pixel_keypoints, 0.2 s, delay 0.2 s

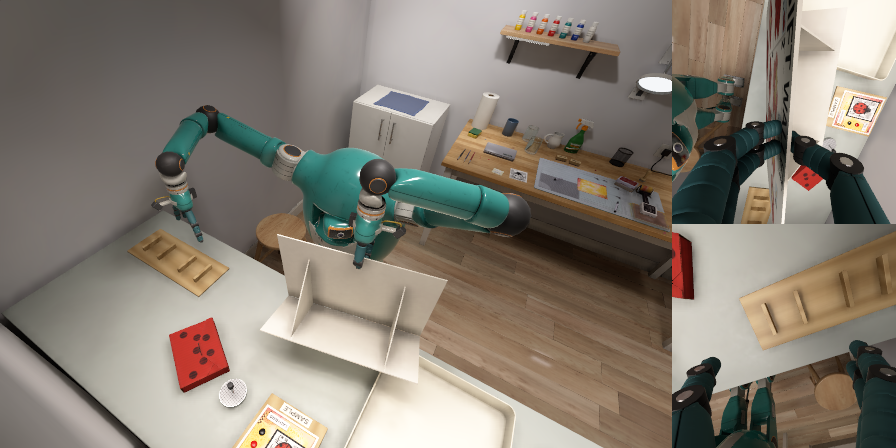R -486 7 1074, -5 76 65, -67 -51 55, 126, tips 0 -75 145, 12 74 147, -12 74 147. L 58 92 780, -10 79 61, -30 56 -77, 0, tips 0 7 144, 12 -9 146, -12 -9 146. Base. Camera 981, 7 -73 -68

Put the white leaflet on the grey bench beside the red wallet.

R345458501364519501345486501t500500500i500499500m500500500 L496476551488536546494528550t500486493i500511495m500511495
